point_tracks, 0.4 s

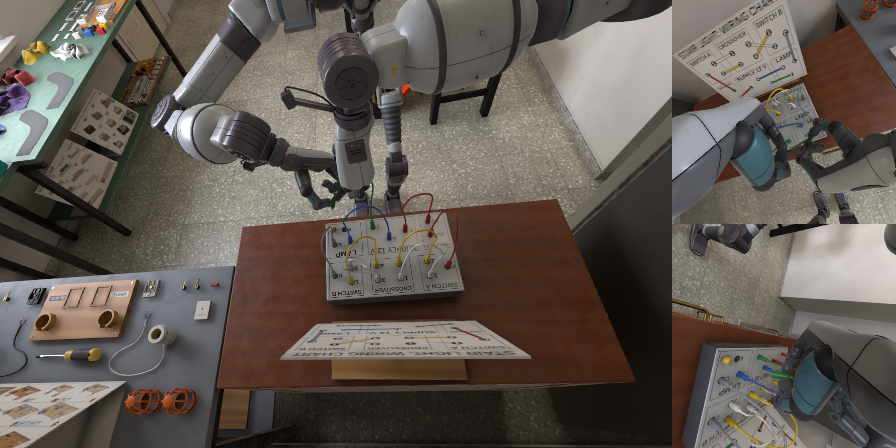R 3 -51 750, 52 85 12, 74 -51 44, 4, tips 24 38 133, 27 70 135, 9 54 93. L 32 -109 682, 4 0 100, -25 -97 1, 0, tips 23 -49 134, 28 -64 136, 9 -56 78. Base. Camera 799, -16 -48 -86
0: (310.0, 158.5, 0.736)
1: (332.5, 204.1, 0.745)
2: (339.7, 199.4, 0.756)
3: (0.024, 0.038, 0.133)
4: (0.027, 0.070, 0.135)
5: (0.009, 0.054, 0.093)
10: (350.2, 162.5, 0.562)
11: (348.3, 169.0, 0.682)
12: (350.6, 177.8, 0.682)
13: (0.023, -0.049, 0.134)
14: (0.028, -0.064, 0.136)
15: (0.009, -0.056, 0.078)
base: (0.000, 0.000, 0.000)

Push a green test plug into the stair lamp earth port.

0: (310.0, 158.5, 0.736)
1: (333.1, 203.8, 0.746)
2: (339.2, 199.8, 0.755)
3: (0.025, 0.046, 0.130)
4: (0.028, 0.063, 0.132)
5: (0.009, 0.054, 0.091)
10: (350.3, 162.6, 0.562)
11: (348.4, 169.0, 0.682)
12: (350.6, 177.8, 0.682)
13: (0.026, -0.059, 0.129)
14: (0.030, -0.056, 0.131)
